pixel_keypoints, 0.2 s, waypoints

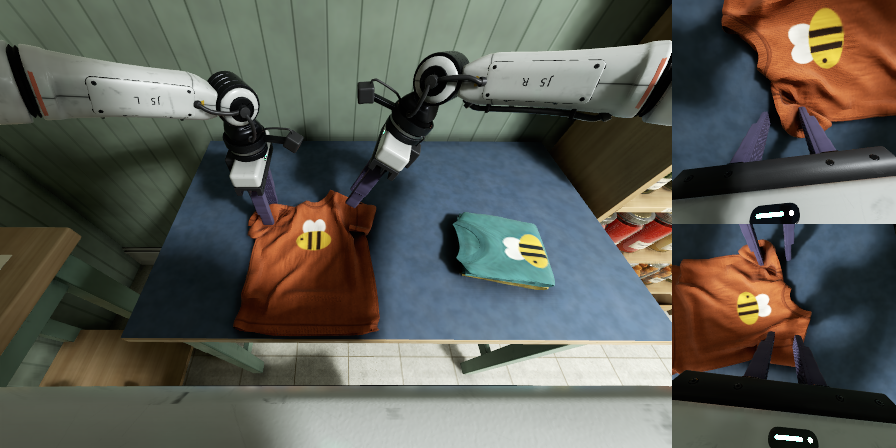R 41 -63 548, -40 53 75, 28 -71 65, 32. L -151 -34 593, 1 58 82, 0 82 -58, 50. Base. Head 0 54. Camera 480, 0 -58 -81

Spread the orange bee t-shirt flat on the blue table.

R549391501515466500521443500 L420419503431494506436461499 B499500500
